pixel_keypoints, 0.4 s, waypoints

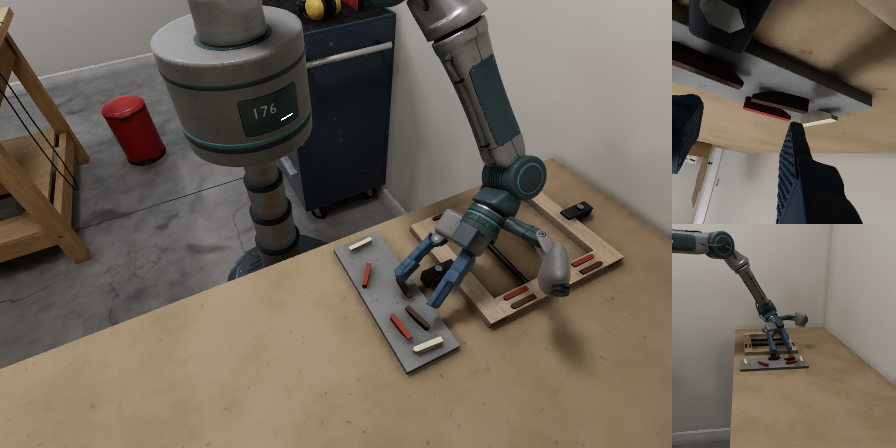R 164 127 644, -54 84 3, 68 46 -57, 60. Base. Camera 628, -5 -68 -73

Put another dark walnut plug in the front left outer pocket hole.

R632559485574625487612670485 B500500500
